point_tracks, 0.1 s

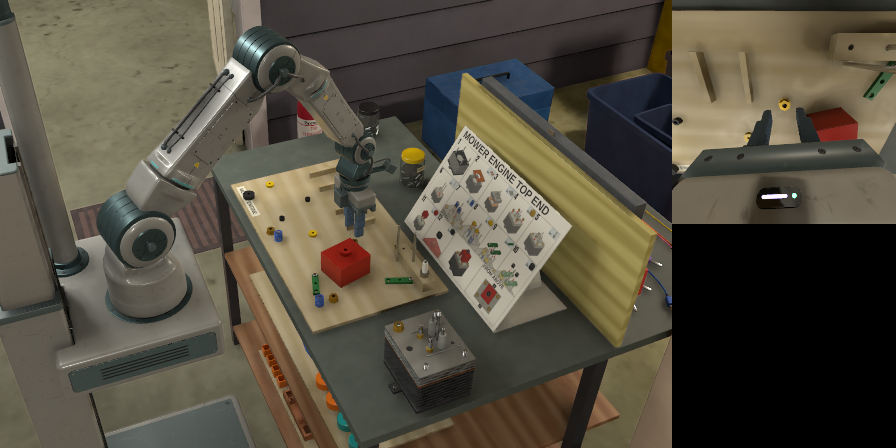R 42 6 1836, 0 78 62, 48 55 -69, 34. Base. Camera 1926, 0 -78 -62
0: (353.7, 183.1, 1.761)
1: (347.4, 219.0, 1.854)
2: (359.0, 231.9, 1.817)
base: (0.000, 0.000, 0.000)

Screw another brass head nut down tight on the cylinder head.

0: (353.7, 187.6, 1.768)
1: (347.2, 223.2, 1.861)
2: (359.0, 236.0, 1.824)
